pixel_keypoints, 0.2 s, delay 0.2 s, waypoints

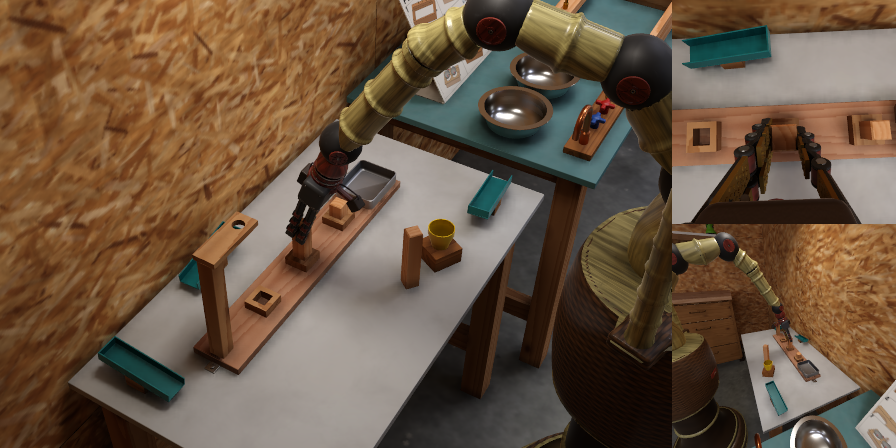R -70 6 1921, -29 57 77, 52 -58 62, 29. Base. Camera 1415, 0 -73 -68

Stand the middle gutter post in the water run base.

R481456504464511508468503499
